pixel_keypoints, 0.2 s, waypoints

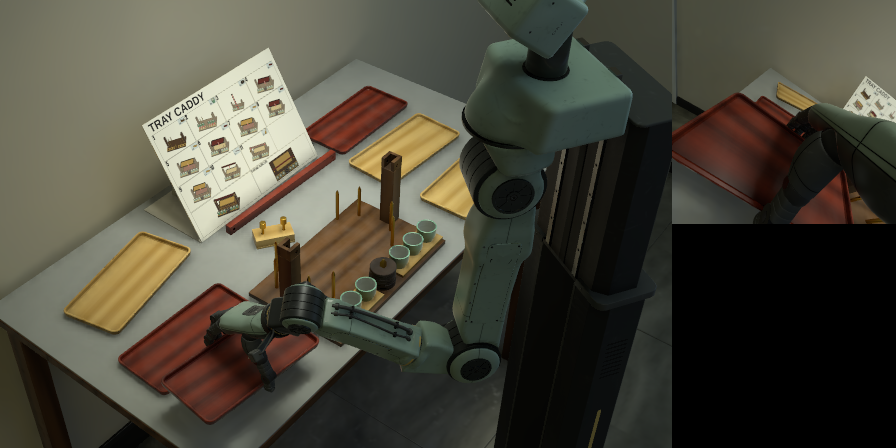R -183 262 1897, -10 74 66, -73 -50 46, 115, tips 20 -24 141, 28 135 145, 5 133 146, -16 134 142. Base. Camera 1524, 0 -76 -65

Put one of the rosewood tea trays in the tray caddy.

R408604477426703479377639478t496519504i500483505m500489502r500497501
